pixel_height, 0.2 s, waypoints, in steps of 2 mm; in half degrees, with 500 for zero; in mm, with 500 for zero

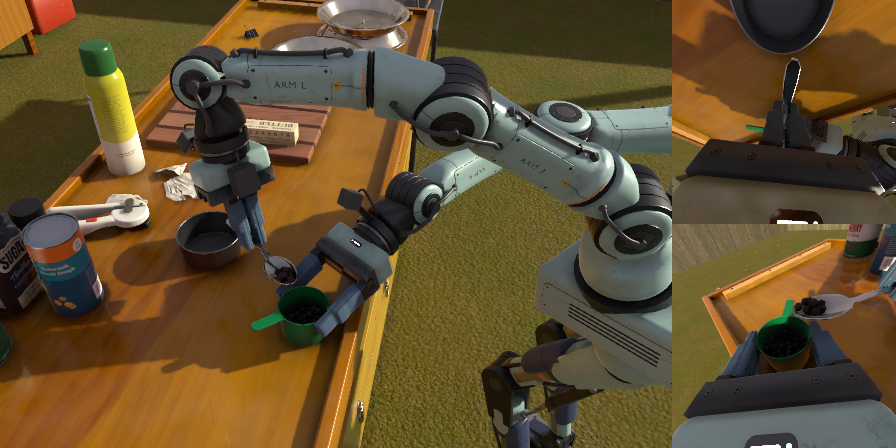R -38 589 518, -68 32 -65, -69 0 72, 68. L -115 537 603, 19 96 -21, 80 -3 59, 10. Camera 1531, 0 65 76, 100 0 0

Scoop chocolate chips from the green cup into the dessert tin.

R304307471500500500497 L247215500499526499498
